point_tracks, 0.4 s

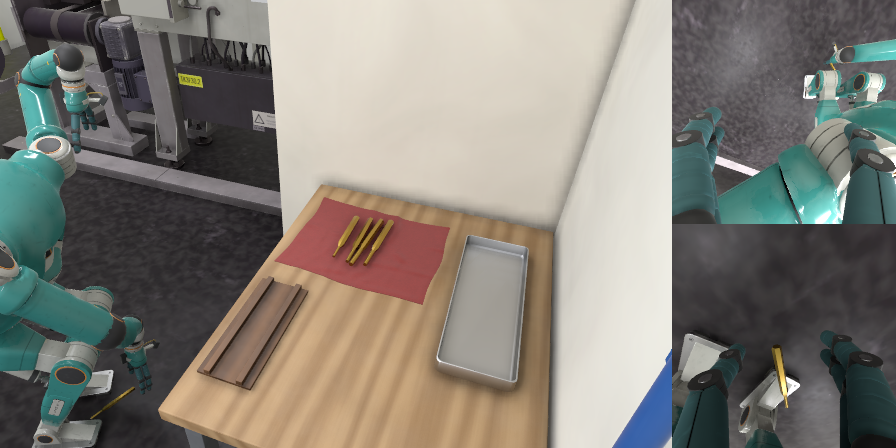R -667 521 1692, -10 86 51, 71 42 -57, 85, tips 0 -53 152, 12 48 153, -12 50 153. L -751 -261 1493, -11 81 58, 14 59 -80, 126, tips 0 75 145, 12 -74 147, -12 -74 147. Base. Camera 1583, 1 -80 -60
0: (133.7, 351.4, 1.631)
1: (130.1, 368.1, 1.722)
2: (145.0, 386.6, 1.662)
3: (0.000, -0.053, 0.152)
4: (0.012, 0.048, 0.153)
5: (-0.012, 0.050, 0.153)
10: (75.5, 97.0, 1.424)
11: (76.2, 146.9, 1.435)
12: (89.1, 124.8, 1.551)
13: (0.000, 0.075, 0.145)
14: (0.012, -0.074, 0.147)
15: (-0.012, -0.074, 0.147)
base: (0.000, 0.000, 0.000)

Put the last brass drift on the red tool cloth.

0: (133.7, 351.4, 1.631)
1: (127.2, 364.6, 1.734)
2: (148.0, 390.4, 1.651)
3: (0.000, -0.075, 0.146)
4: (0.012, 0.074, 0.147)
5: (-0.012, 0.074, 0.146)
